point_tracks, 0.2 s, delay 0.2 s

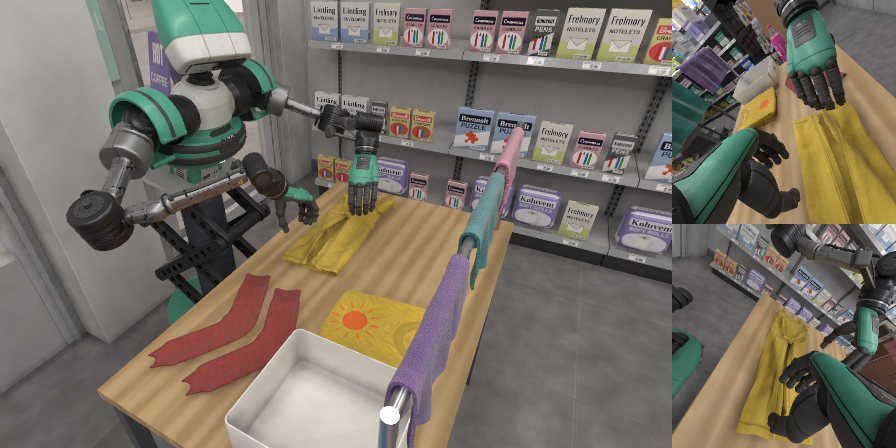R -108 -3 1041, 3 84 54, 65 -43 63, 44, tips 15 17 124, 21 76 125, 4 76 126, -13 76 122, -28 79 109. L 56 -51 1085, 1 83 55, 17 -55 82, 43, tips 15 -18 124, 21 -76 125, 4 -76 126, -12 -77 121, -28 -79 109. Base. Camera 666, -2 -84 -55
0: (289.4, 180.7, 0.976)
1: (284.5, 227.3, 1.021)
2: (302.0, 216.9, 1.062)
3: (0.015, 0.017, 0.124)
4: (0.021, 0.076, 0.125)
5: (0.004, 0.076, 0.126)
6: (-0.013, 0.076, 0.122)
7: (-0.028, 0.079, 0.109)
10: (356.5, 163.7, 1.019)
11: (357.2, 198.4, 1.111)
12: (354.2, 210.2, 1.059)
13: (0.015, -0.018, 0.124)
14: (0.021, -0.076, 0.125)
15: (0.004, -0.076, 0.126)
16: (-0.012, -0.077, 0.121)
17: (-0.028, -0.079, 0.109)
base: (0.000, 0.000, 0.000)

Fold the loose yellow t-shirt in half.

0: (286.6, 188.5, 0.975)
1: (282.6, 235.1, 1.019)
2: (298.8, 223.7, 1.062)
3: (0.015, 0.018, 0.124)
10: (344.5, 180.2, 0.979)
11: (347.3, 214.9, 1.070)
12: (341.5, 227.7, 1.020)
16: (-0.012, -0.076, 0.121)
